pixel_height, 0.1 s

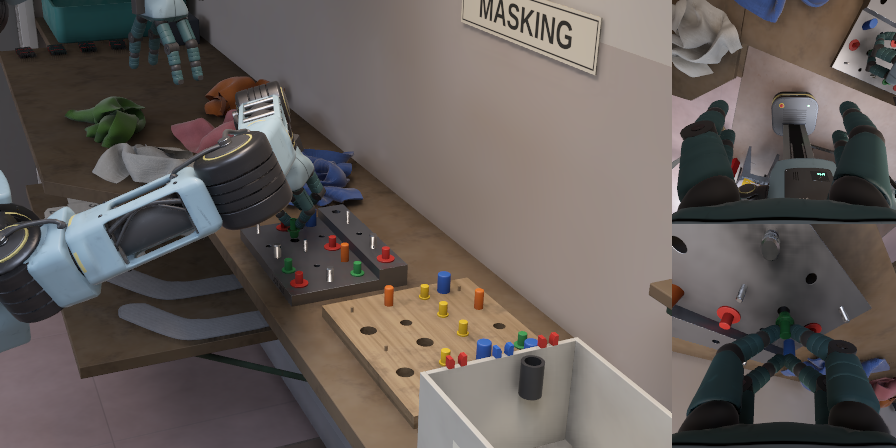R -61 605 1441, 21 90 38, -88 0 47, 6, tips 18 -10 131, 19 13 132, -19 6 130, -19 -5 130. L -279 396 1555, 0 100 0, 67 0 -74, 112, tips 19 66 131, 19 -66 131, -19 -66 131, -19 66 131. Base. Camera 667, 0 40 92, 100 0 0

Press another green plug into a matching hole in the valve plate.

R298212061500500500494t500512495i500482492m500486493r500514493 L164066271 B500500500
